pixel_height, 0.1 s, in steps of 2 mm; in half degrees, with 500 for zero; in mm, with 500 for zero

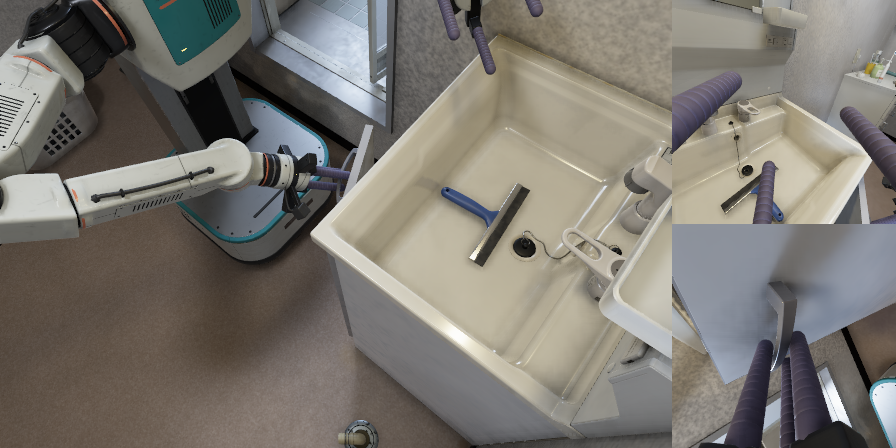R -59 802 518, 80 57 21, -23 60 -76, 22. L 192 493 554, 12 7 -99, -93 -34 -14, 116. Camera 1507, -8 89 45, 100 9 0

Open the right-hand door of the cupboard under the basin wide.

R327179353500485500478 L492037507
